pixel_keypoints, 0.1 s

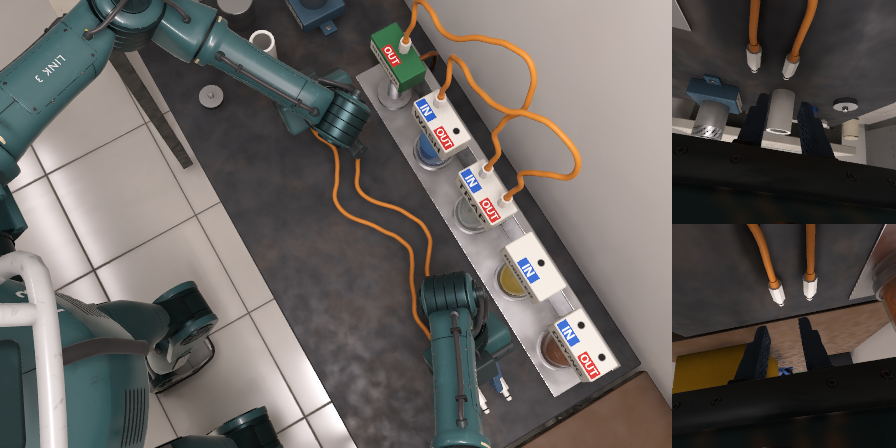R 209 237 1045, 33 70 64, 85 -51 12, 32. L -62 -213 1150, -34 -36 87, -86 50 -13, 32. Base. Camera 1140, 0 -23 -97

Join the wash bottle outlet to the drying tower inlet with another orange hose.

R626671506 L485324505 B500500500
